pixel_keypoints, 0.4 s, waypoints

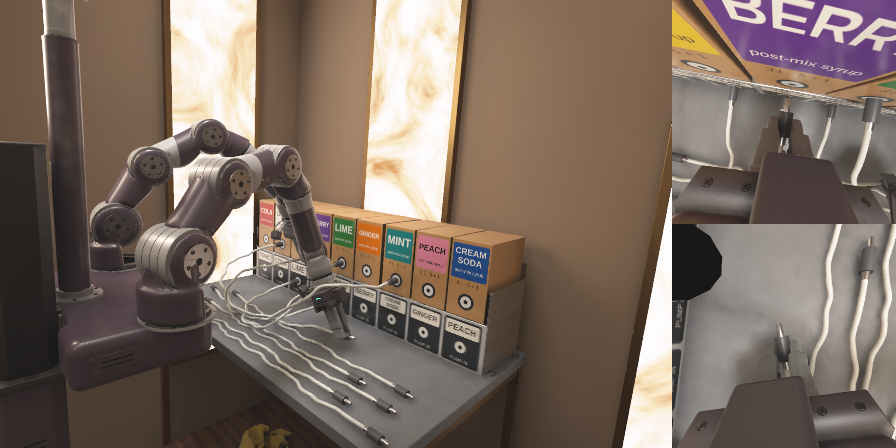R 15 283 1025, 34 94 -5, -47 12 -87, 16. L -98 103 1274, 25 86 44, 69 15 -71, 16. Base. Camera 488, 5 -99 -16

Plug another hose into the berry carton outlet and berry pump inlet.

R488585521506640539505644551 L458498500471547504468545496 B500500500
